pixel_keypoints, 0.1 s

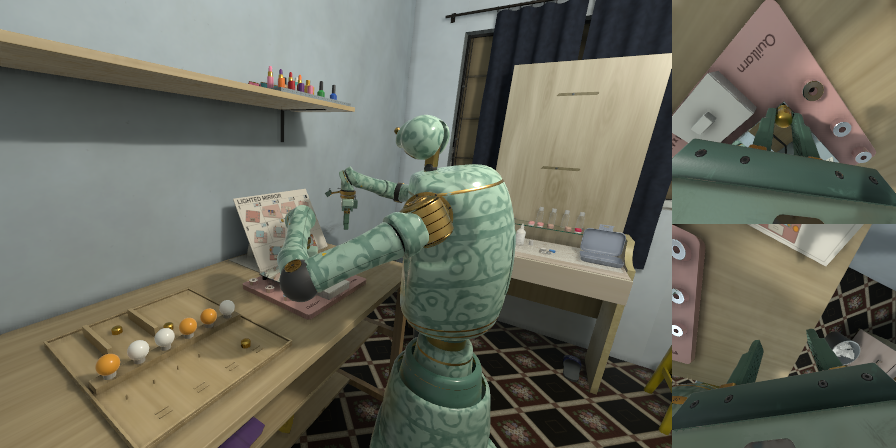R 44 3 1381, -5 96 26, 0 -26 96, 62. L -118 189 996, -5 97 25, -100 -5 -1, 23. Base. Camera 500, 5 -97 -26

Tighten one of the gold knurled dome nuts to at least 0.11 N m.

R510460500 L463534500457587497467586504 B500500500
